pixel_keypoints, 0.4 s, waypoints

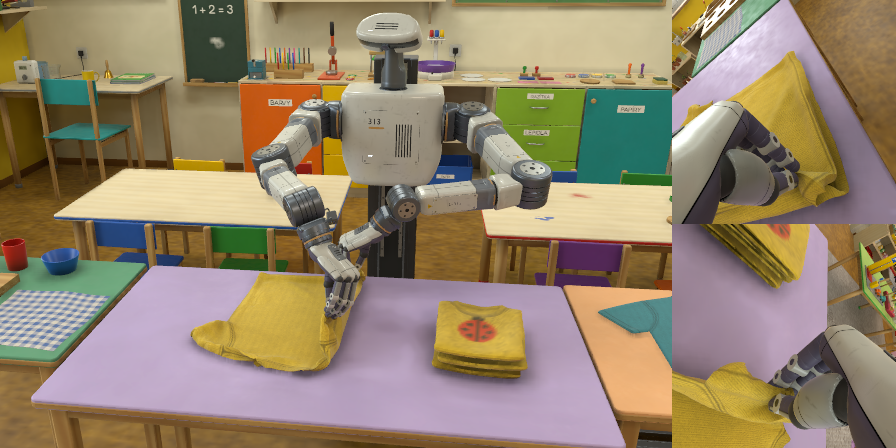R -2 176 1340, -17 97 18, 87 23 -43, 0, tips 14 40 125, 22 54 127, 3 52 127, -12 47 122, -28 49 109. L 40 117 1616, -8 93 37, 100 8 0, 0, tips 13 -40 125, 20 -51 126, 3 -50 126, -13 -47 122, -27 -49 109. Camera 752, -1 -93 -37

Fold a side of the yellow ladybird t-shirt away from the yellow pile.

R491545504476625504484629505t503517494i498488496m501492496r500500500l500500500 L515502501515569502504567501t506468485i499520491m501509496r500500500l500500500
